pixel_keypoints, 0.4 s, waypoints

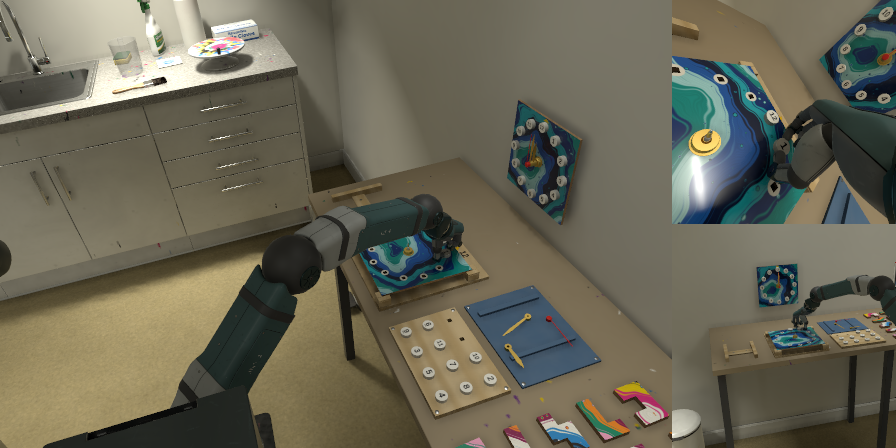R 274 77 1252, 9 79 61, 72 -47 51, 10, tips 17 28 107, 18 63 108, 6 43 69. Base. Camera 872, -9 -79 -61

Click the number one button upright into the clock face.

R611489501606549503611542499t502513494i502487493m500501499 B500500500
